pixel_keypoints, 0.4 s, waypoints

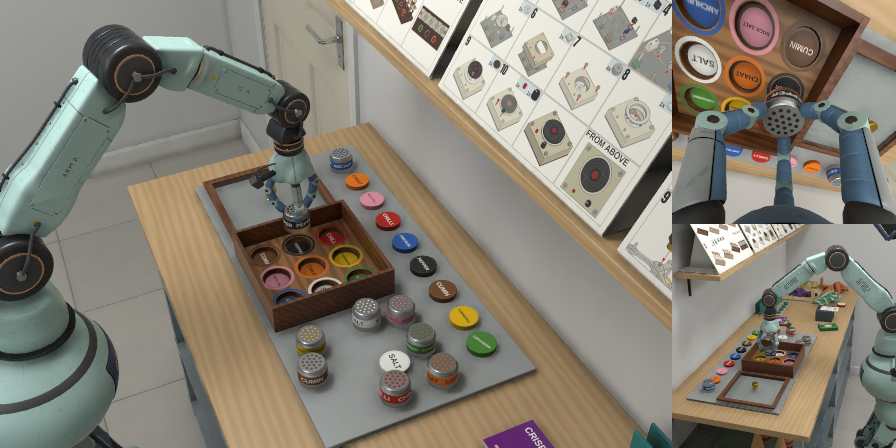R -85 -33 1743, 5 78 63, -23 -60 77, 43, tips 0 -30 146, 25 15 146, -26 15 146. Base. Camera 2052, -5 -78 -62

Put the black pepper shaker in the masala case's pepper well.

R454418511461498514457478507t500516494i485488493m517488492 B500500500
